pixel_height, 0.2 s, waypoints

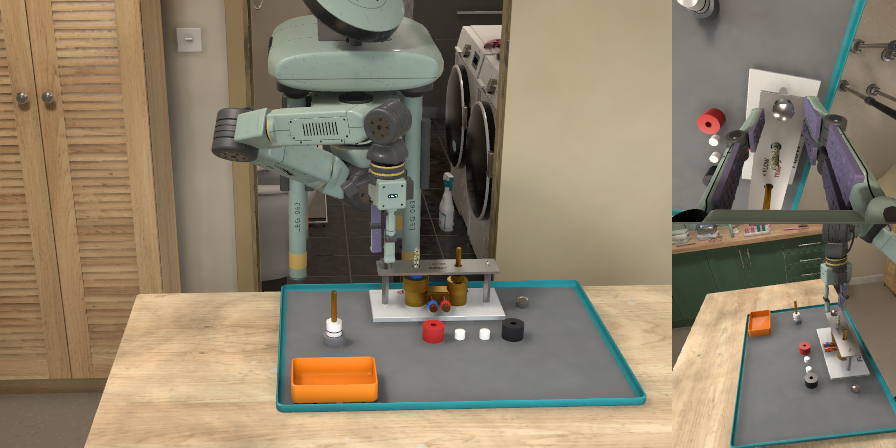R 92 747 1686, 0 100 0, -20 0 98, 40. Base. Camera 879, 0 38 92, 100 0 0

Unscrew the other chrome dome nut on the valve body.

R385254118500505500491 B500500500
